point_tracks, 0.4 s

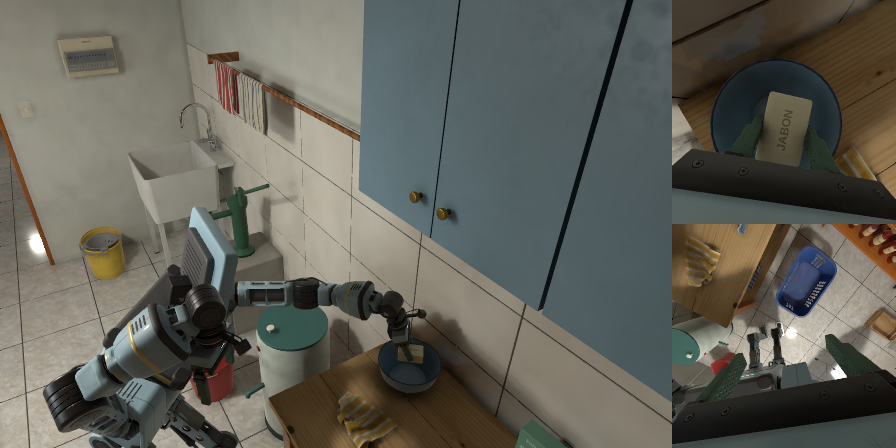R -264 346 1064, 0 86 51, -23 49 -84, 110. L 256 438 1634, 37 83 42, -16 50 -85, 54. Camera 1345, 0 -86 -51
0: (210.3, 337.6, 1.003)
1: (229.4, 356.0, 1.118)
2: (204.0, 400.4, 1.009)
10: (398.2, 323.9, 1.584)
11: (408.8, 357.7, 1.602)
12: (409.4, 342.1, 1.666)

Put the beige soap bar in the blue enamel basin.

0: (210.2, 337.7, 1.003)
1: (229.3, 356.0, 1.118)
2: (203.9, 400.5, 1.009)
10: (398.1, 331.2, 1.607)
11: (408.6, 363.3, 1.630)
12: (409.0, 349.7, 1.685)
